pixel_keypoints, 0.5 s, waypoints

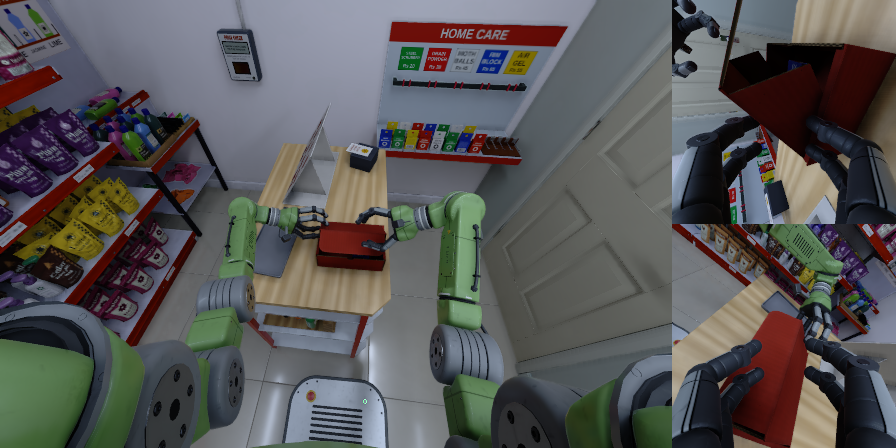R 86 23 677, -82 23 53, -24 -97 5, 48, tips 18 -32 146, 18 32 147, -18 32 147, -18 -32 147. L -52 6 815, 91 18 38, -40 61 69, 49, tips 19 32 146, 18 -34 147, -18 -34 146, -18 34 146. Base. Head 5 52. Camera 1622, 0 -62 -78

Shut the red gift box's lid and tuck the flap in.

R555504500518537499513498500t500500500i500500500m500500500r500500500 L452495507480515514489492498t499522501i500501500m500500500r500505501 B500500500
